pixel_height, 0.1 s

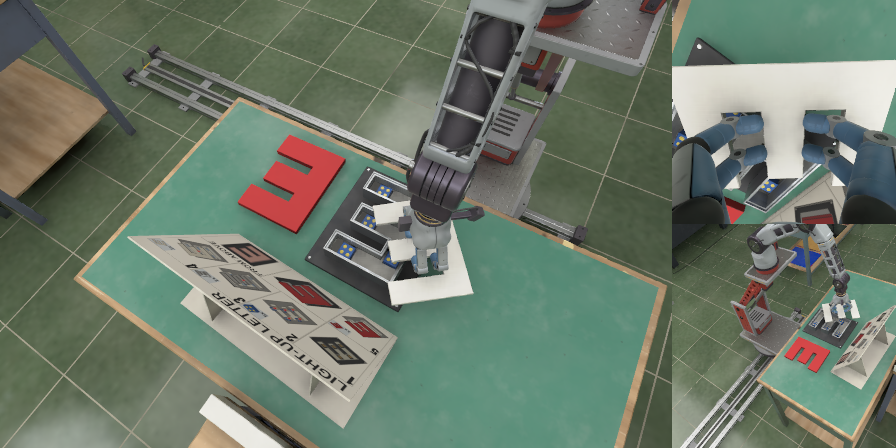R 116 727 309, 1 100 0, 12 0 -99, 38, tips 18 -27 131, 18 27 130, -18 27 130, -18 -27 130. Base. Camera 801, -7 89 45, 100 7 0

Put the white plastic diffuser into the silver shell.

R404234074501534501485t500505498i500490496m500490496r500510496 B500500500
